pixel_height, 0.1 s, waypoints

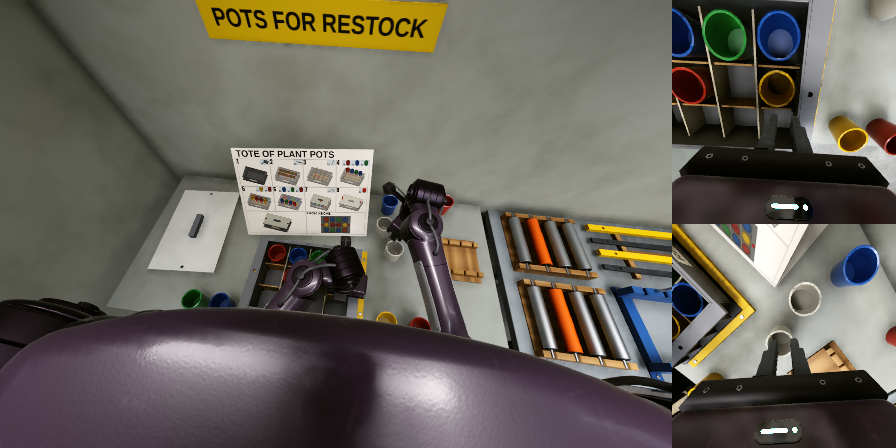R 182 630 333, -8 99 7, 68 0 73, 18. L 14 650 162, -1 100 1, 98 1 -18, 19. Base. Camera 753, 0 86 50, 100 0 0

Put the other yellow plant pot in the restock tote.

R407223114503523501500 L358303097499525499500 B500500500
